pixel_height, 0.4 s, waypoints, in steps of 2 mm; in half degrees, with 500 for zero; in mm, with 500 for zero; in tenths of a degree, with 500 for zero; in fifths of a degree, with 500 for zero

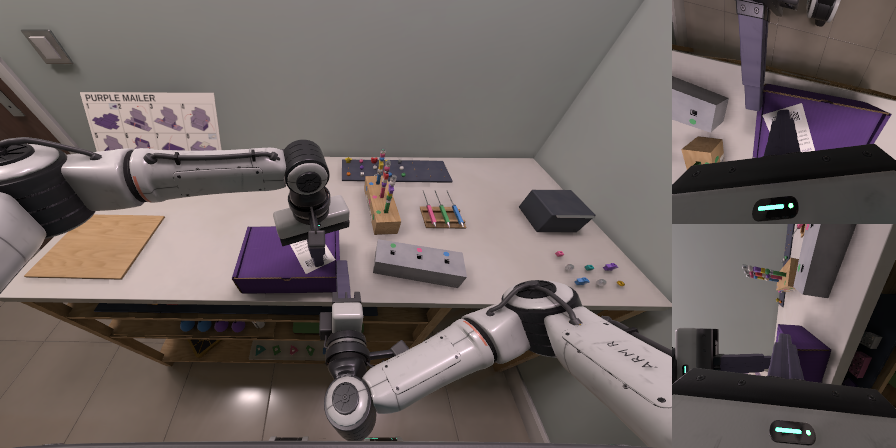R 13 460 286, -3 21 98, -1 98 -21, 0. L -41 461 307, 1 100 5, -94 3 -34, 0. Base. Head 0 48. Camera 1326, 0 74 67, 100 0 0

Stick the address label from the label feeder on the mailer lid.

R341268428496500498501 L308262438503538505500 B500500500 E499500
